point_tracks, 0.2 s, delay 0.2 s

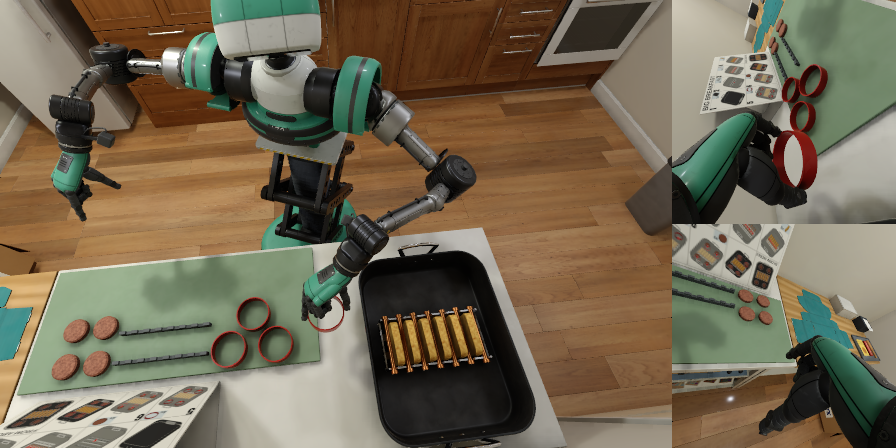R -592 -58 802, 3 51 86, -47 77 -44, 65, tips 15 -7 125, 15 101 125, 6 44 74, -10 40 66, -21 39 60. L -23 194 717, 11 83 55, 97 -20 11, 56, tips 15 1 124, 15 -96 127, 6 -44 67, -10 -41 60, -21 -40 55. Base. Camera 846, -2 -51 -86
0: (61.7, 168.0, 0.698)
1: (111.4, 187.5, 0.820)
2: (84.4, 212.4, 0.783)
3: (0.015, -0.007, 0.125)
4: (0.015, 0.101, 0.125)
5: (0.006, 0.044, 0.074)
6: (-0.010, 0.040, 0.066)
7: (-0.021, 0.039, 0.060)
10: (317.2, 269.4, 0.651)
11: (341.0, 305.8, 0.721)
12: (307.8, 313.4, 0.712)
13: (0.015, 0.001, 0.124)
14: (0.015, -0.096, 0.127)
15: (0.006, -0.044, 0.067)
16: (-0.010, -0.041, 0.060)
17: (-0.021, -0.040, 0.055)
base: (0.000, 0.000, 0.000)

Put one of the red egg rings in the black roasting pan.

0: (61.8, 168.0, 0.698)
1: (111.4, 187.5, 0.820)
2: (84.5, 212.4, 0.783)
5: (0.006, 0.043, 0.074)
6: (-0.010, 0.040, 0.065)
10: (362.5, 291.9, 0.621)
11: (382.4, 324.9, 0.694)
12: (356.9, 336.3, 0.682)
13: (0.015, -0.002, 0.125)
14: (0.015, -0.093, 0.127)
16: (-0.010, -0.041, 0.059)
